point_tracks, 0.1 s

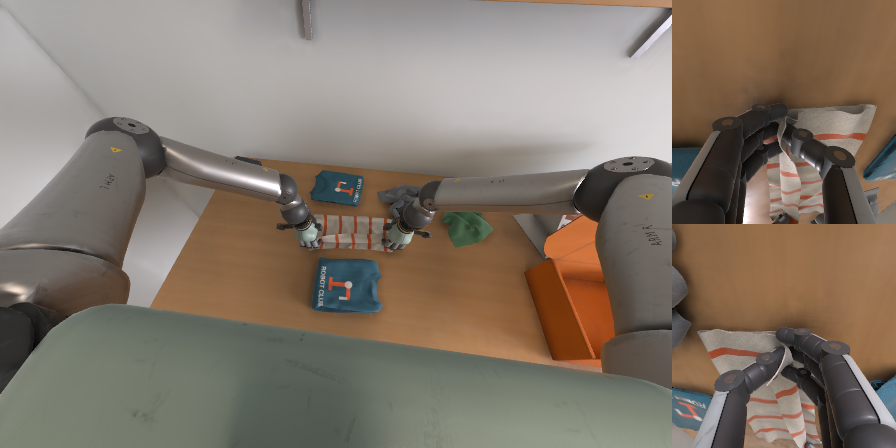R 199 60 823, -10 38 92, -12 91 -39, 0, tips 0 -4 143, 23 1 145, 0 11 148, -23 1 145. L -82 53 827, 14 39 91, 12 -92 38, 0, tips 0 5 143, 23 -5 145, 0 -11 147, -23 -5 145. Base. Head 7 57. Camera 1572, 0 -54 -84
0: (401.4, 227.6, 0.712)
1: (389.2, 236.7, 0.827)
2: (389.0, 241.8, 0.819)
3: (0.000, -0.004, 0.143)
4: (0.023, 0.001, 0.145)
5: (0.000, 0.011, 0.148)
6: (-0.023, 0.001, 0.145)
10: (304.2, 224.9, 0.718)
11: (313.2, 234.9, 0.830)
12: (312.3, 240.0, 0.823)
13: (0.000, 0.005, 0.143)
14: (0.023, -0.005, 0.145)
15: (0.000, -0.011, 0.147)
16: (-0.023, -0.005, 0.145)
base: (0.000, 0.000, 0.000)
head: (0.129, 0.999)

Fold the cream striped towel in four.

0: (401.4, 227.0, 0.713)
1: (389.2, 236.6, 0.827)
2: (389.1, 241.7, 0.819)
3: (0.000, 0.001, 0.141)
4: (0.023, 0.002, 0.145)
5: (0.000, 0.002, 0.144)
6: (-0.023, 0.002, 0.145)
10: (303.9, 224.4, 0.718)
11: (313.0, 234.9, 0.830)
12: (312.1, 240.0, 0.822)
13: (0.000, 0.001, 0.141)
15: (0.000, -0.005, 0.145)
head: (0.130, 0.998)
